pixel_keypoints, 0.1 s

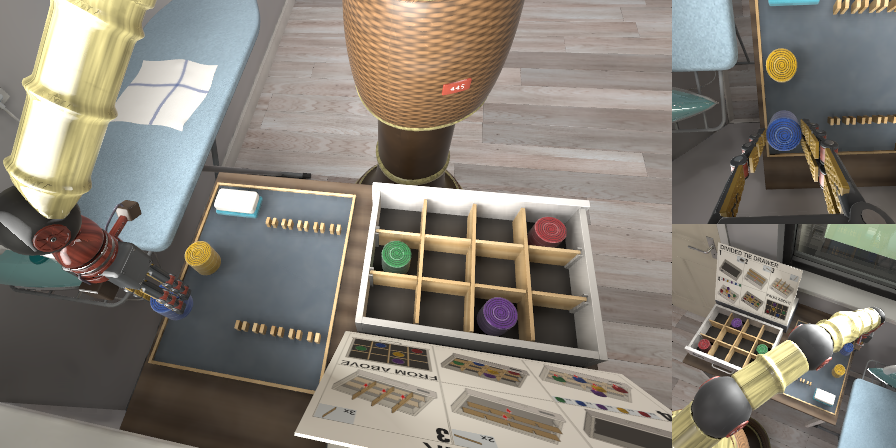R -307 128 662, 10 48 87, 98 10 -17, 54. Camera 728, -11 -47 -87

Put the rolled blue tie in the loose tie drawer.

R286543434311583445348591445
